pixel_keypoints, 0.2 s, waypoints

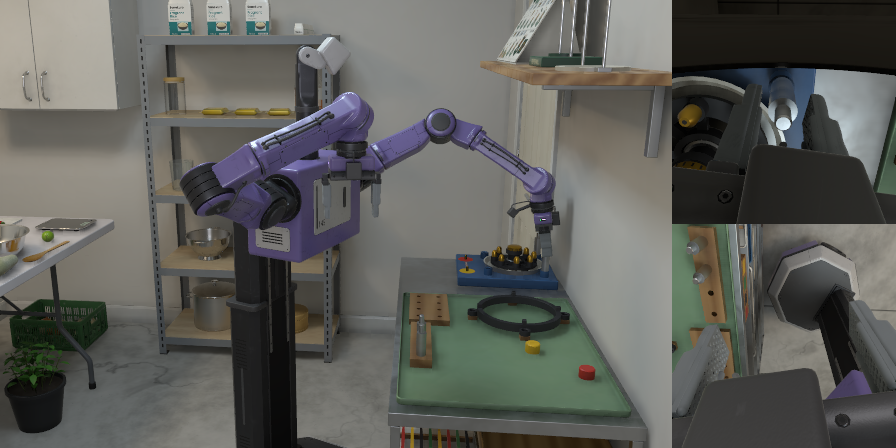R 33 -27 1476, 0 97 25, -99 3 -11, 94. L 632 80 2036, 17 96 20, -29 24 -93, 34. Base. Camera 705, 0 -97 -25

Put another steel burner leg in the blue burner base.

R514398500 L705468497709531497709523497 B500500500
